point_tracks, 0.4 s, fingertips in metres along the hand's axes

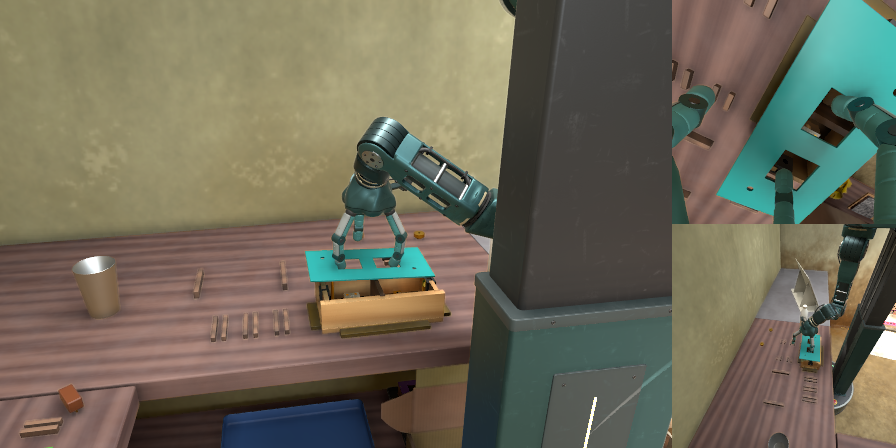R 54 53 967, -4 90 43, 14 43 -89, 105, tips 0 -73 153, 48 28 155, -48 27 156. Base. Camera 534, -3 -92 -39
0: (368.2, 191.9, 0.915)
1: (357.8, 236.1, 1.022)
2: (370.7, 268.8, 0.911)
3 thumb: (0.000, -0.073, 0.153)
4 index: (0.048, 0.028, 0.155)
5 middle: (-0.048, 0.027, 0.156)
base: (0.000, 0.000, 0.000)

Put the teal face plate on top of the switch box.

0: (374.8, 201.6, 0.916)
1: (364.8, 241.7, 1.041)
2: (383.8, 284.5, 0.889)
4 index: (0.099, 0.058, 0.132)
5 middle: (-0.099, 0.057, 0.132)
